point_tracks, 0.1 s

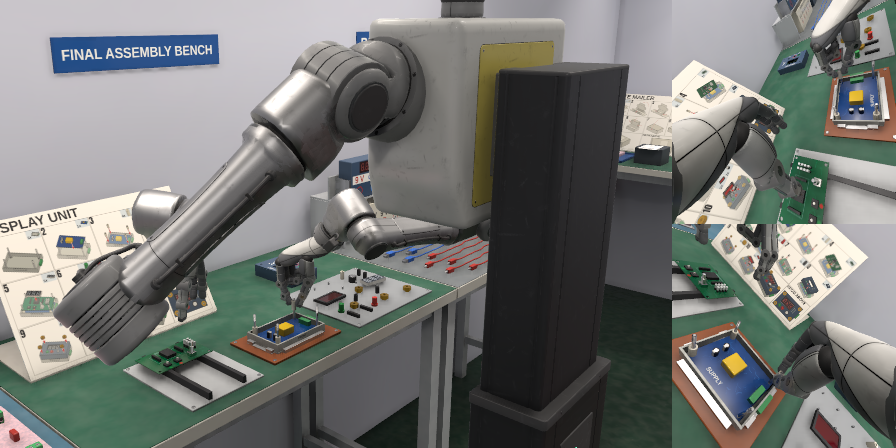R -88 159 1437, -5 95 30, -93 -15 34, 0, tips 17 40 134, 17 61 135, 7 48 68, -11 47 60. L -273 148 1298, 1 96 28, -2 28 -96, 87, tips 10 1 134, 26 -102 135, 7 -102 136, -11 -43 71. Base. Camera 1418, 0 -96 -28
0: (295.0, 244.7, 1.402)
1: (297.4, 299.6, 1.434)
2: (288.7, 297.8, 1.441)
3: (0.017, 0.040, 0.134)
4: (0.017, 0.061, 0.135)
5: (0.007, 0.048, 0.068)
6: (-0.011, 0.047, 0.060)
10: (186.5, 241.1, 1.264)
11: (184.1, 313.0, 1.247)
12: (196.8, 290.7, 1.349)
13: (0.010, 0.001, 0.134)
14: (0.026, -0.102, 0.135)
15: (0.007, -0.102, 0.136)
16: (-0.011, -0.043, 0.071)
base: (0.000, 0.000, 0.000)

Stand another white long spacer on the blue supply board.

0: (295.6, 247.3, 1.404)
1: (297.9, 302.1, 1.436)
2: (289.2, 300.2, 1.443)
3: (0.017, 0.048, 0.132)
4: (0.018, 0.055, 0.133)
5: (0.007, 0.048, 0.069)
10: (186.4, 241.2, 1.264)
11: (184.1, 313.0, 1.247)
12: (196.7, 290.8, 1.349)
15: (0.007, -0.103, 0.136)
16: (-0.011, -0.044, 0.071)
